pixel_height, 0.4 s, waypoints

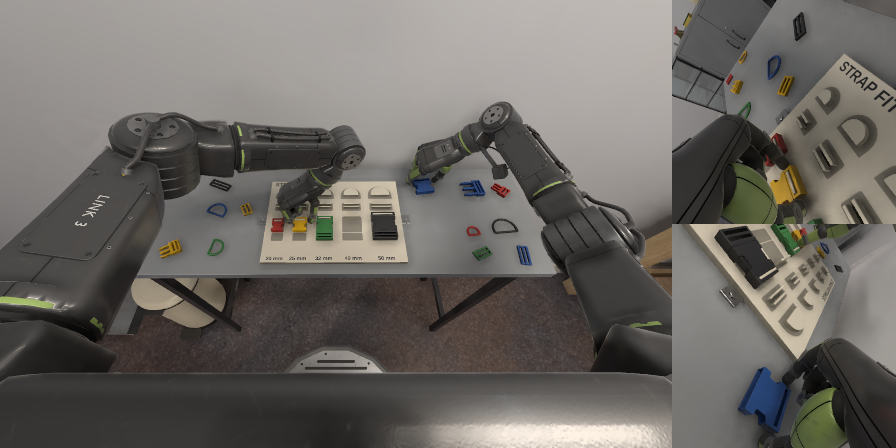R 233 554 492, -4 98 21, -99 -1 -13, 37, tips 15 11 124, 15 82 125, 6 44 74, -10 40 66, -21 39 59. L -90 543 360, 0 97 -23, 100 0 -1, 22, tips 15 -20 124, 15 -70 125, 7 -45 62, -10 -43 56, -22 -42 51. Base. Head 0 57. Camera 569, 0 84 54, 100 0 0

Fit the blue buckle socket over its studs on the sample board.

R421180014500500500491t500505500i500492500m500500500r500501500l500500499 L290214049501506499505t500503500i500493500m500501506r500502506l501502505 B500500500
